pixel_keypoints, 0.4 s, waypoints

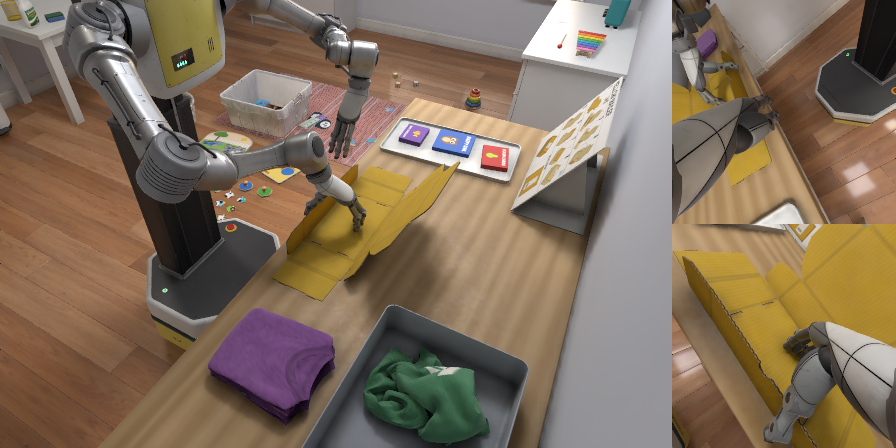R -8 -20 1260, -21 70 69, 97 22 7, 104, tips 8 -19 128, 26 112 133, 6 116 131, -11 115 131. L 48 -286 1447, 17 49 86, 46 -81 37, 40, tips 30 -104 101, 29 -155 105, 5 -166 110, -19 -156 105. Base. Camera 1633, 0 -73 -68

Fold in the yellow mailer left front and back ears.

R508446506473485504516504507t500500500i499507498m500502501r500500500 L514348517523377514515394517t500500500i500500500m500500500 B500500500
